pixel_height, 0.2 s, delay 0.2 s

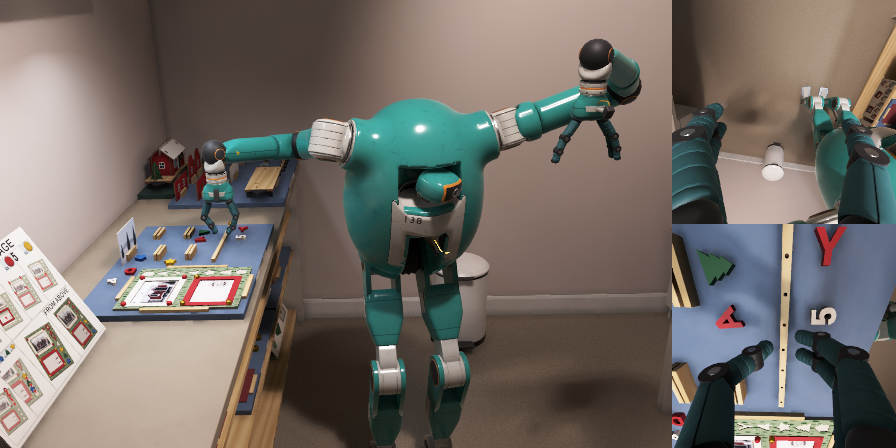R -367 680 1783, 0 100 -1, 100 0 6, 24, tips 0 -21 146, 12 20 147, -12 20 147. L 587 409 1490, 0 100 0, -99 0 -13, 126, tips 0 75 145, 12 -74 147, -12 -74 147. Base. Camera 745, -1 35 93, 100 3 0

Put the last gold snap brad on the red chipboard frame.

R227216065501500500499t500500500i500501500m500500500 L585154335500500500500 B500500500
